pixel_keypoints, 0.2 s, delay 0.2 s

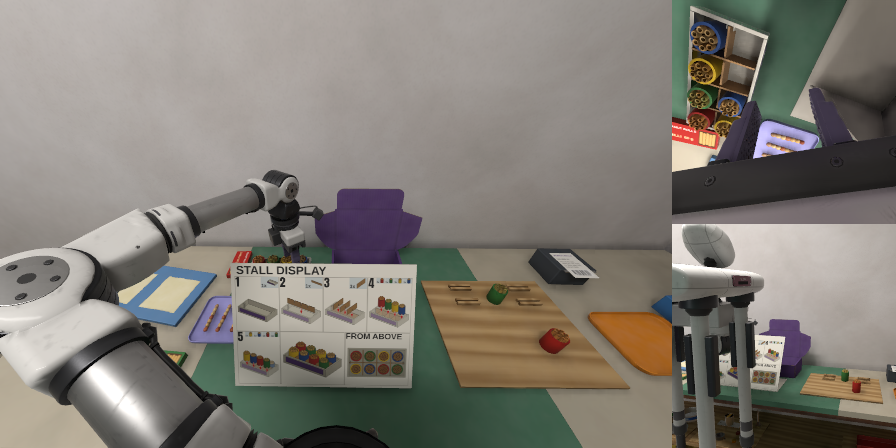R -126 97 635, 0 81 58, 55 49 -67, 49. Base. Camera 1483, 0 -81 -58

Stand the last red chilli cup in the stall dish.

R491501491487540496496565487 B500500500
